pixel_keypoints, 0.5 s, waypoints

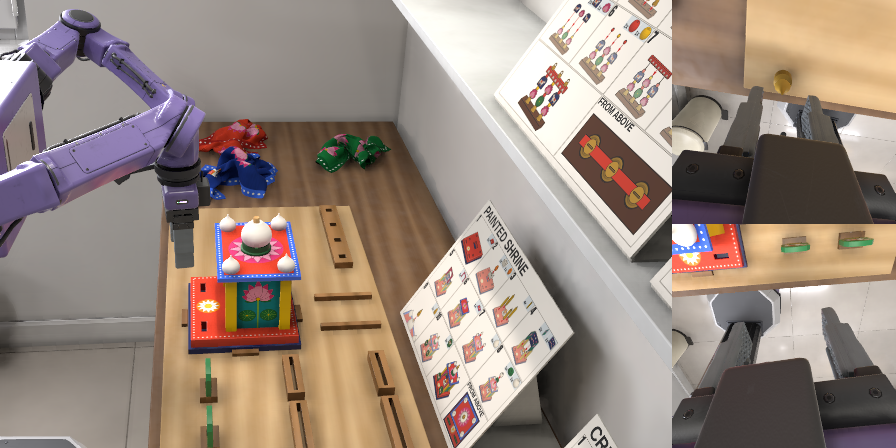R -246 36 1350, -5 86 50, 25 50 -83, 70. L -366 -71 1963, -6 86 50, 14 50 -85, 40. Base. Camera 1012, 6 -87 -50

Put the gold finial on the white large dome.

R335439487335519487340563486 L341384502342464501343445501 B500500500
